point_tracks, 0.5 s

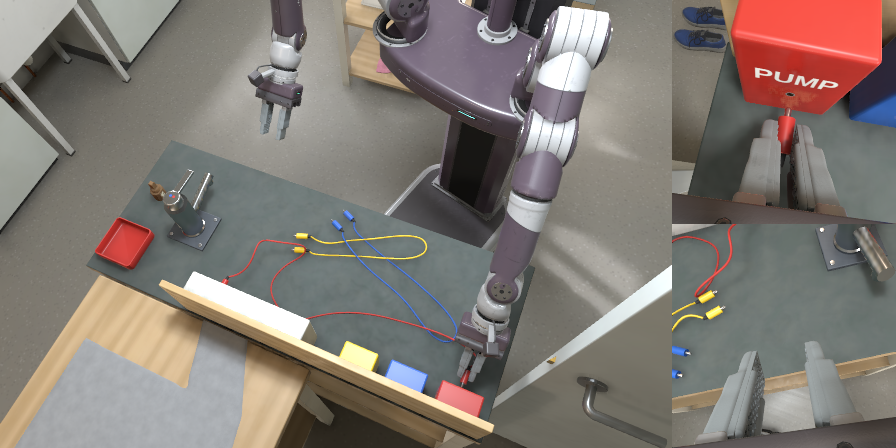R -151 -221 1220, -22 87 45, -89 -37 28, 34. L 272 305 1060, -19 87 45, -91 -33 26, 13. Base. Camera 1163, -9 -44 -89
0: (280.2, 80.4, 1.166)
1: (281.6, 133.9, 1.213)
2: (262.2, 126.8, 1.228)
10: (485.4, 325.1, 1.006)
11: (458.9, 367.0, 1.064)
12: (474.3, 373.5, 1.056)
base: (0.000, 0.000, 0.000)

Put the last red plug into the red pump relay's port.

0: (280.2, 80.3, 1.166)
1: (281.6, 133.8, 1.213)
2: (262.2, 126.6, 1.228)
10: (483.4, 332.8, 0.999)
11: (459.6, 375.7, 1.056)
12: (469.0, 379.8, 1.051)
